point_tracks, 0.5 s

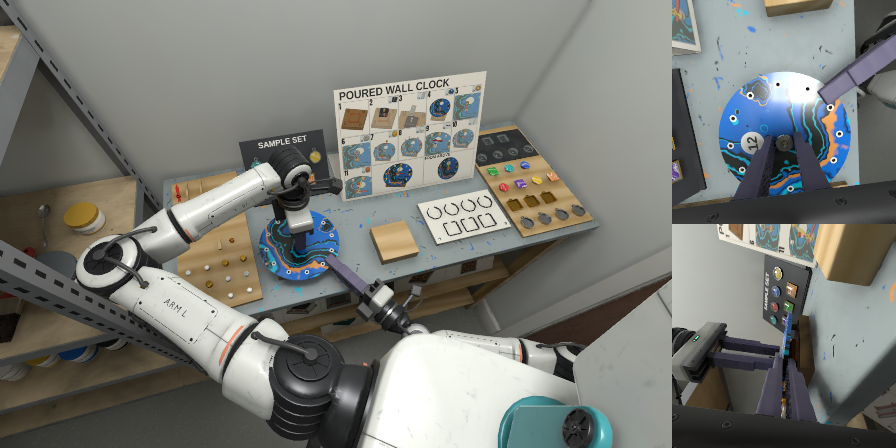R -12 92 769, -72 -61 34, -4 53 85, 6. L -91 36 776, -4 52 85, 30 82 -49, 29. Base. Camera 744, 4 -53 -85
0: (367.0, 294.4, 0.728)
1: (330.0, 258.5, 0.758)
2: (329.7, 263.0, 0.780)
10: (294.6, 210.4, 0.674)
11: (300.5, 246.1, 0.764)
12: (295.7, 229.3, 0.788)
base: (0.000, 0.000, 0.000)

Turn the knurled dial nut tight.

0: (366.9, 294.4, 0.729)
1: (330.0, 259.0, 0.761)
2: (329.8, 262.5, 0.778)
10: (294.7, 210.5, 0.674)
11: (298.6, 241.3, 0.771)
12: (297.7, 234.2, 0.781)
